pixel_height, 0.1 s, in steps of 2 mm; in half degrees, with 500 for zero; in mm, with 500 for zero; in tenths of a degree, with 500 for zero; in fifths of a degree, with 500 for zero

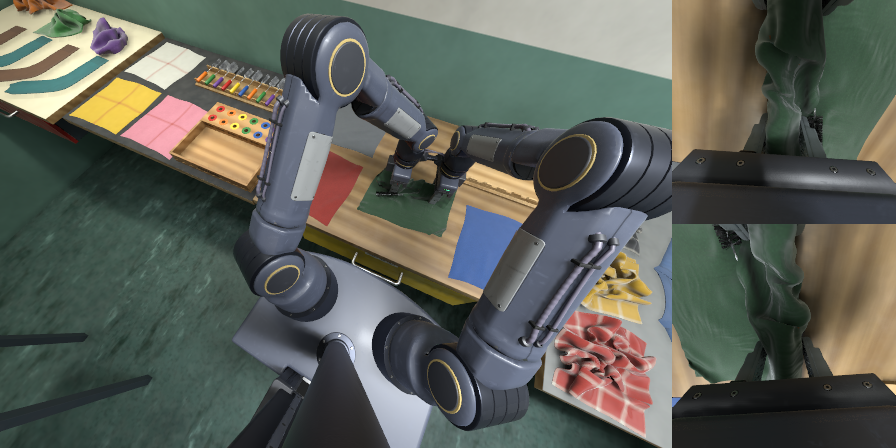R 309 626 381, 0 100 0, 27 0 96, 45. L 189 627 414, -1 100 0, -28 -1 -96, 34. Base. Head 30 66. Camera 1463, 0 92 40, 100 0 0

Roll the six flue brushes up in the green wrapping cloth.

R432193418500501500498 L394185417500500500498 B500500500
